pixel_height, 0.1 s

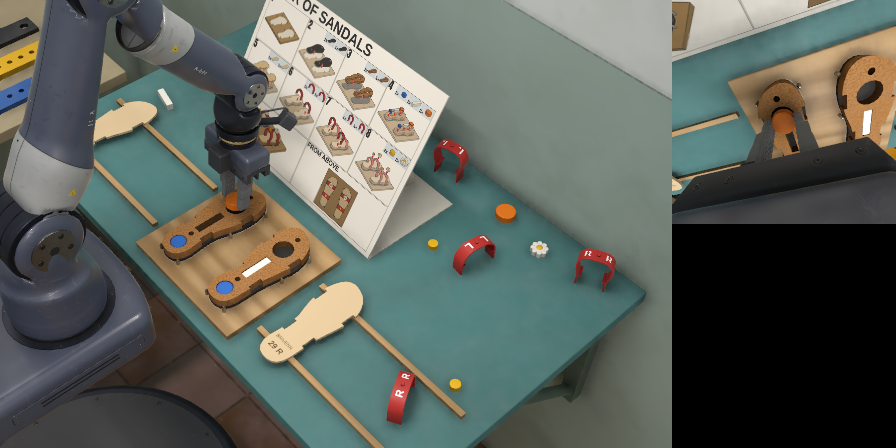R -163 1117 1061, -9 99 -8, 66 0 -75, 30. Base. Camera 1176, 0 75 67, 100 0 0

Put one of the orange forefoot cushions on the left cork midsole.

R235194059500500500494 B500500500
